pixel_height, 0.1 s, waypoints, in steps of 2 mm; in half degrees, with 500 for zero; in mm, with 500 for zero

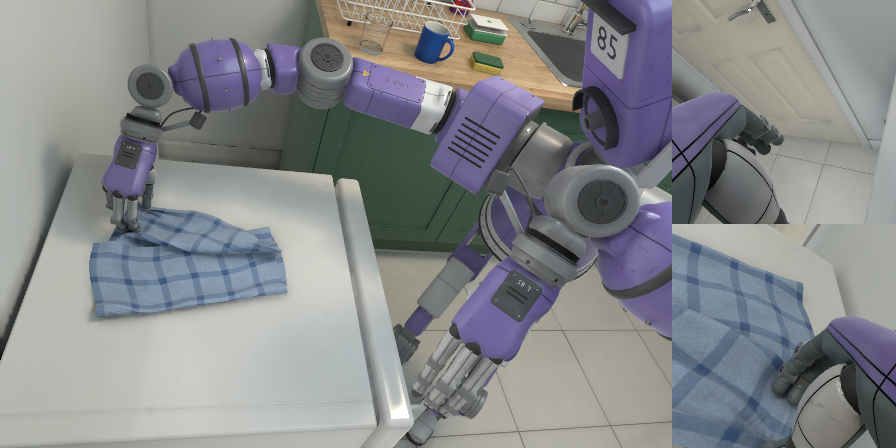R -208 645 570, 0 100 1, -18 1 -98, 40, tips 15 17 124, 24 73 126, 6 72 125, -10 40 66. L 234 441 251, 0 100 0, 61 0 79, 96, tips 15 12 123, 21 -106 124, 4 -106 125, -13 -107 122. Camera 1510, 17 71 69, 97 -23 0

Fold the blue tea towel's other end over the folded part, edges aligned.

R138212432500500500513t500494500i500510499m500509500r500500500 L448354534
